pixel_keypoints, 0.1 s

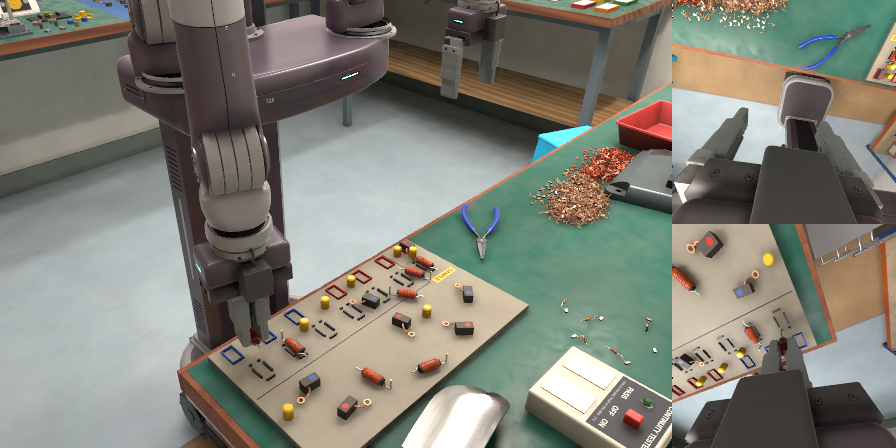R -100 124 683, 1 84 54, -88 27 -40, 11. L 223 -238 970, 0 84 54, -72 37 -58, 94. Base. Camera 526, -1 -84 -54

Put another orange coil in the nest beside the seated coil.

R414552474431669479413686475 L640177499 B500500500
